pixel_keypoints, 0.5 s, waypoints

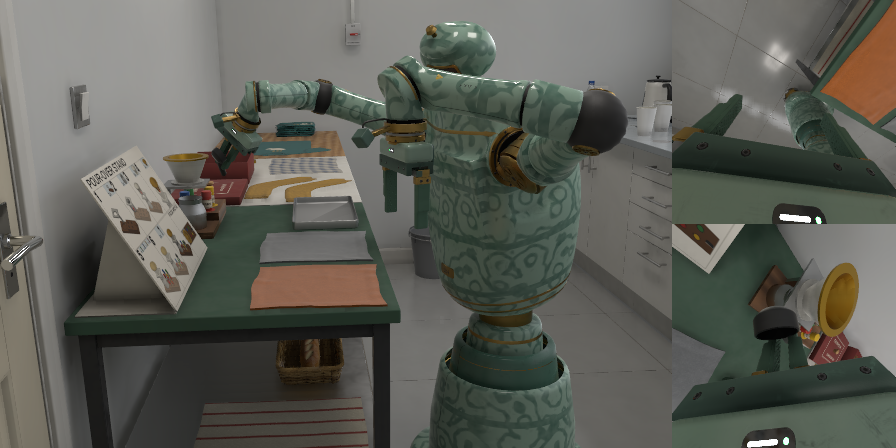R -287 -158 1754, -49 69 53, -69 -68 25, 12. L 115 -19 1151, 2 97 26, -32 -23 92, 110. Base. Camera 492, -2 -97 -25

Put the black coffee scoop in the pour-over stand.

R407353500389410501385403499 L568375500 B467451463
